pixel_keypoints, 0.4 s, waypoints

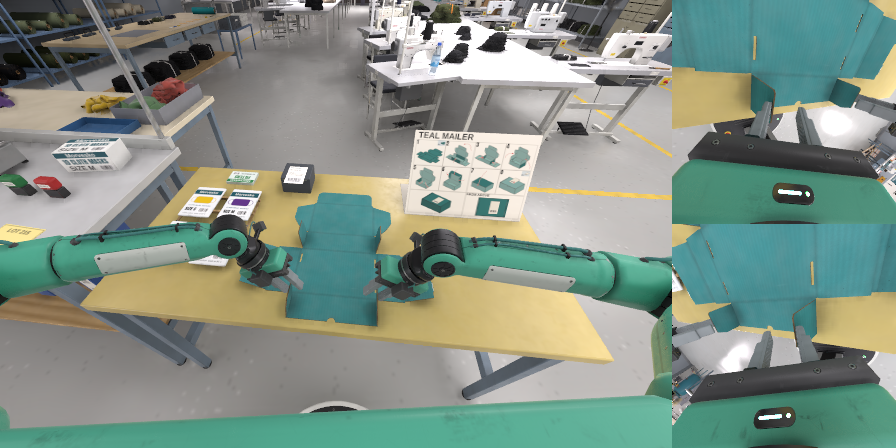R 97 170 601, -50 55 67, 86 40 31, 35. L -113 157 615, 50 63 59, 86 -28 -42, 37. Base. Camera 648, 0 -69 -72

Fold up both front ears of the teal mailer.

R553581554516605549532613544 L439566539476600539461604530 B500500500
